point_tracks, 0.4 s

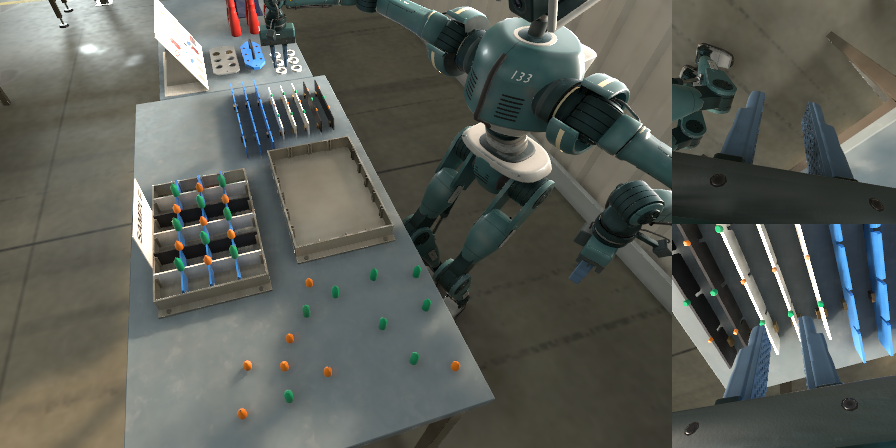R -187 -542 1379, 1 65 76, -99 13 -10, 25. L 514 99 863, -1 65 76, -67 57 -49, 32. Base. Camera 898, 0 -65 -76
0: (275.2, 25.8, 1.288)
1: (286.1, 61.5, 1.382)
2: (272.9, 62.7, 1.377)
10: (608.5, 234.2, 0.771)
11: (574.4, 277.6, 0.850)
12: (583.6, 262.3, 0.875)
base: (0.000, 0.000, 0.000)

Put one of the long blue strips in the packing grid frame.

0: (275.2, 25.9, 1.288)
1: (286.1, 61.5, 1.381)
2: (272.9, 62.7, 1.377)
10: (608.4, 234.5, 0.771)
11: (574.3, 277.9, 0.850)
12: (583.6, 262.5, 0.875)
base: (0.061, -0.050, 0.066)
